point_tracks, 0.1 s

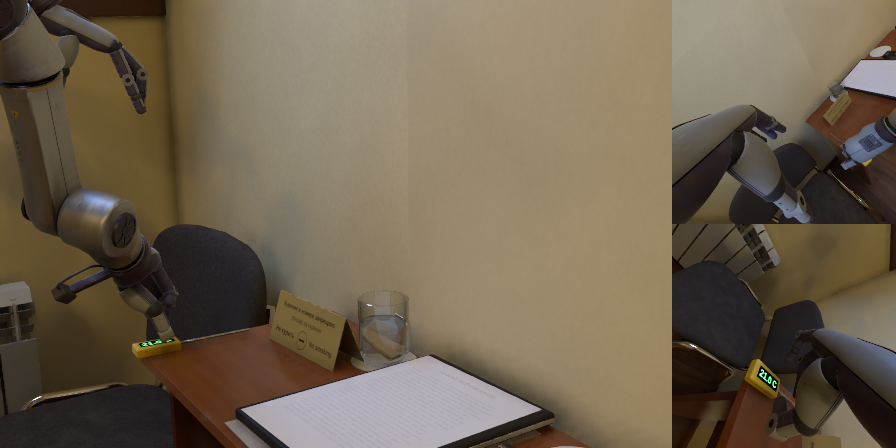R -243 153 1221, 44 81 39, -32 -26 91, 23, tips 17 20 117, 26 83 115, 6 36 99, -11 30 88. L -354 -174 1253, 3 97 22, -96 9 -26, 106, tips 17 12 136, 28 -115 137, 5 -116 138, -18 -116 134. Camera 1196, -3 -97 -22
0: (121.4, 263.5, 1.175)
1: (168.3, 335.1, 1.202)
2: (164.1, 323.8, 1.241)
3: (0.017, 0.020, 0.117)
4: (0.026, 0.083, 0.115)
5: (0.006, 0.036, 0.099)
6: (-0.011, 0.030, 0.088)
10: (88.2, 21.7, 1.226)
11: (51.0, 107.1, 1.236)
12: (138.9, 103.0, 1.269)
13: (0.017, 0.012, 0.136)
14: (0.028, -0.115, 0.137)
15: (0.005, -0.116, 0.138)
16: (-0.018, -0.116, 0.134)

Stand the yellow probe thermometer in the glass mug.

0: (122.2, 274.0, 1.178)
1: (169.0, 345.0, 1.205)
2: (164.8, 333.5, 1.244)
3: (0.017, 0.021, 0.117)
5: (0.005, 0.036, 0.099)
6: (-0.011, 0.031, 0.088)
10: (88.1, 21.7, 1.226)
11: (50.9, 107.1, 1.237)
12: (138.9, 103.0, 1.269)
